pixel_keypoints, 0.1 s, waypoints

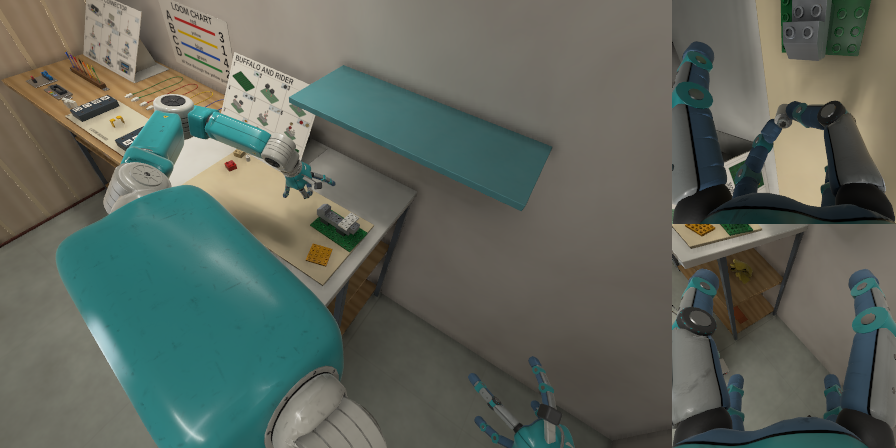R 292 290 564, -10 -35 93, 86 45 25, 126, tips 0 -73 123, 72 0 123, 0 72 123, -72 0 123. L -83 -107 1020, 29 36 89, 11 91 -40, 10, tips 0 12 123, 76 0 122, 0 -12 123, -80 0 120. Base. Camera 827, 7 -64 -76

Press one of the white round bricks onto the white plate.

R719856500637732499698771500 L479421480491460479490453477t500489494i500500500m500515492r496500497 B499500500
